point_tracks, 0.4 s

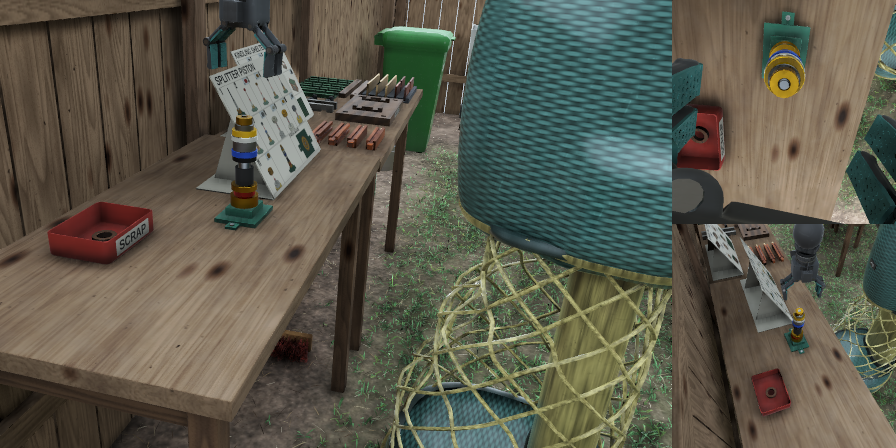R -176 -293 1147, -7 91 40, 90 22 -36, 112. Base. Camera 1304, 6 -91 -40
0: (243.7, 4.5, 1.099)
1: (214.8, 66.3, 1.171)
2: (273.1, 75.3, 1.123)
base: (0.000, 0.000, 0.000)

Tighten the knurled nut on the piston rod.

done
